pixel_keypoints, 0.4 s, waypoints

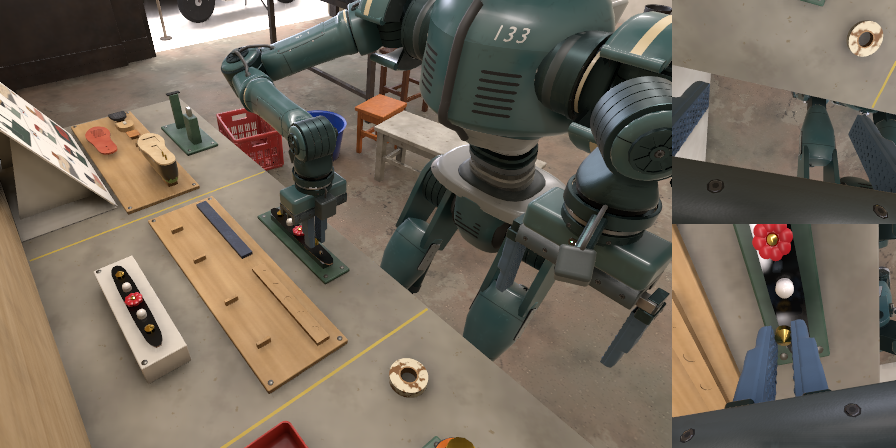R -39 26 840, -1 76 65, 79 -39 47, 13. L 226 91 463, 0 77 64, -61 -50 61, 110. Base. Camera 617, 0 -77 -64

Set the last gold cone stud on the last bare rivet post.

R483451509479531512488525505 L761496500 B500500500
